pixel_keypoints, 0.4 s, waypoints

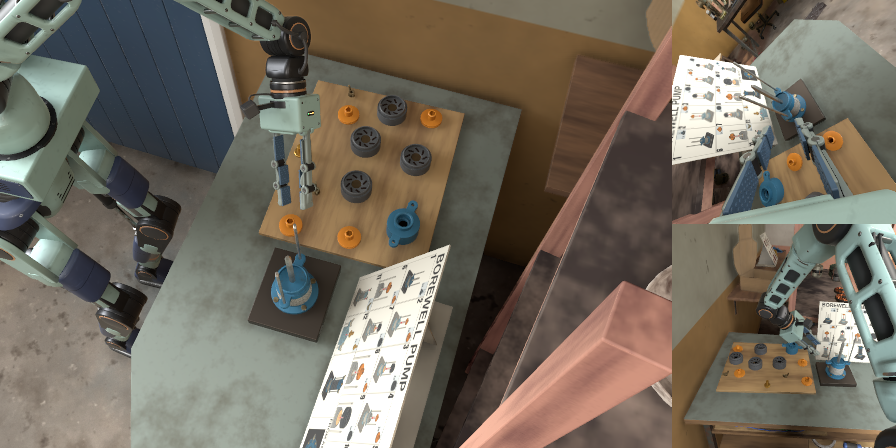R -75 -53 1223, 4 95 31, -80 -15 58, 40. Base. Camera 2054, -2 -45 -89

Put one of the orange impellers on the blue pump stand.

R460369533493456531463466514 B500500500
